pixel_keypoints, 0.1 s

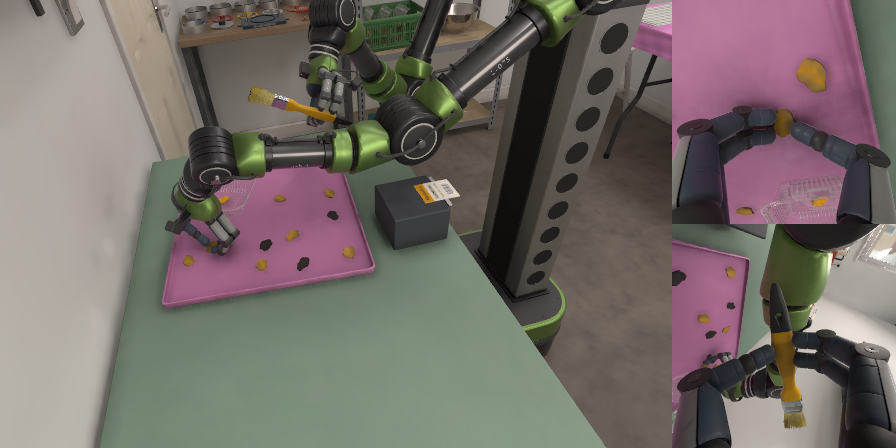R -22 -198 799, 5 85 -52, 39 -50 -77, 15, tips 0 -16 129, 12 16 130, -12 16 130. L -247 48 859, 7 76 64, -91 -22 35, 13, tips 0 15 127, 12 -16 129, -12 -15 129. Base. Camera 1411, -7 -76 -64

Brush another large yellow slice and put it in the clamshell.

R485276500485346493489335507t500512493i500490495m500490494 L360463500372532499382536501t500501501i500502500m500502500 B500500500
